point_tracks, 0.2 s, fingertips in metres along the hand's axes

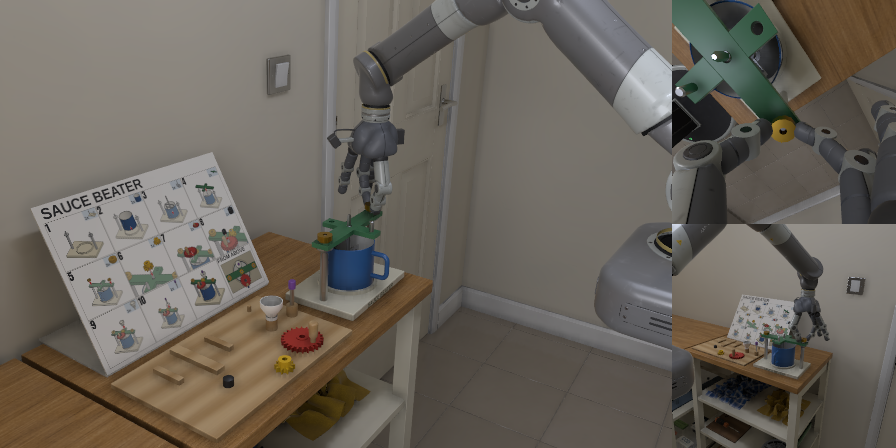R 76 -51 1446, -3 93 38, -33 -36 87, 22, tips 0 -25 175, 30 100 174, 0 21 177, -30 100 175. Camera 669, 3 -93 -38
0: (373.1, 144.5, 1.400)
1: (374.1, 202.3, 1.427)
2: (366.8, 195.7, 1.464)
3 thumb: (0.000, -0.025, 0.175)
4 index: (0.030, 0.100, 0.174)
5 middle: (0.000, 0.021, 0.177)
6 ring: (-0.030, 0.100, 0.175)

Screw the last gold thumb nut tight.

0: (374.1, 144.1, 1.400)
1: (370.9, 200.8, 1.433)
2: (371.8, 196.4, 1.458)
3 thumb: (0.000, -0.014, 0.172)
4 index: (0.030, 0.098, 0.175)
5 middle: (0.000, 0.003, 0.171)
